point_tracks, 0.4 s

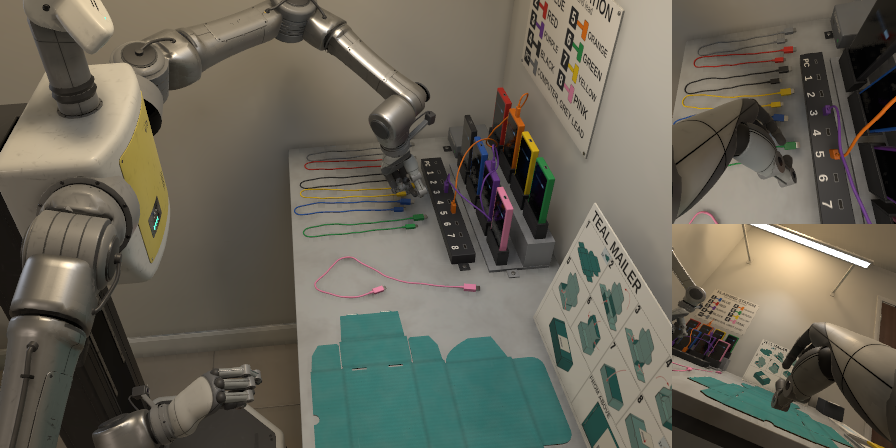R -137 280 1112, 83 7 55, 43 -70 -57, 9, tips 17 33 122, 18 68 124, 7 47 81, -11 44 71. L 194 -67 1526, 49 84 24, 32 8 -94, 9, tips 17 -33 122, 18 -68 124, 7 -47 80, -11 -43 71. Base. Camera 1025, -4 -76 -65
0: (188.3, 391.1, 1.046)
1: (252.1, 390.4, 1.120)
2: (258.2, 381.1, 1.104)
3: (0.017, 0.033, 0.122)
4: (0.018, 0.068, 0.124)
5: (0.007, 0.047, 0.081)
6: (-0.011, 0.044, 0.071)
10: (393.4, 150.5, 1.497)
11: (419.8, 194.9, 1.512)
12: (414.5, 194.5, 1.539)
13: (0.017, -0.033, 0.122)
14: (0.018, -0.068, 0.124)
15: (0.007, -0.047, 0.080)
16: (-0.011, -0.043, 0.071)
base: (0.000, 0.000, 0.000)

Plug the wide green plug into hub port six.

0: (188.3, 391.5, 1.046)
1: (252.1, 390.7, 1.120)
2: (258.2, 381.4, 1.104)
10: (388.7, 169.1, 1.488)
11: (412.9, 209.0, 1.539)
12: (409.7, 203.1, 1.563)
13: (0.016, -0.032, 0.122)
14: (0.018, -0.069, 0.124)
15: (0.007, -0.047, 0.081)
